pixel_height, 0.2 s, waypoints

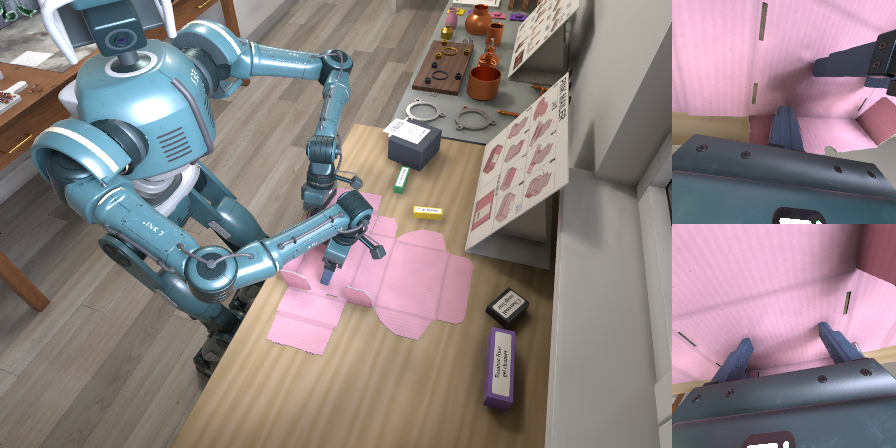R -52 846 643, -26 96 9, -32 0 -95, 92. L -86 835 747, -10 95 -29, -30 -31 -90, 0. Base. Camera 862, -4 74 67, 100 5 0

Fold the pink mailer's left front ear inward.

R331266000501500501501 L316228026500500501500 B500500500
